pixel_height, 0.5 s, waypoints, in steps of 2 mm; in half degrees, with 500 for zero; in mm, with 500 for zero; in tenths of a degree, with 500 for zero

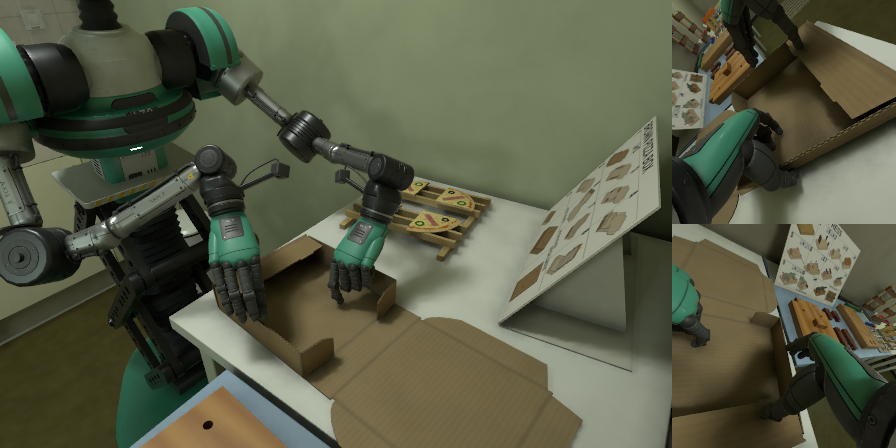R -150 447 554, 8 100 -4, 27 -5 -96, 96, tips 18 -8 123, 19 104 125, 5 102 126, -13 103 121, -28 102 103. L 14 499 625, 6 100 6, 67 -8 74, 39, tips 14 -12 123, 13 -88 123, 6 -44 74, -10 -40 66, -21 -39 59. Base. Camera 1317, -2 50 86, 100 4 0

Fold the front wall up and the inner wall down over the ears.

R247297435488505500497t494504500i502500500m499500500r500500500l500500500 L354290403504500498501t500500500i503499502m500500500r500500500l500500500 B500500500
